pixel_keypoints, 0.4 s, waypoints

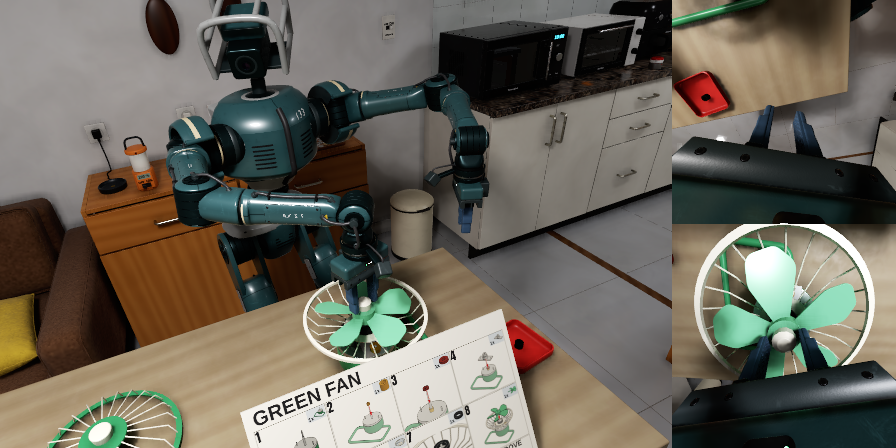R 55 155 876, 9 85 52, -76 40 -52, 41. L 306 -1 1035, 9 85 52, 6 -53 85, 28. Base. Camera 759, -9 -85 -52

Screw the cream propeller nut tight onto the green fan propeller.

R522542500525599512527629488 L630431501625490501628506501 B500500500
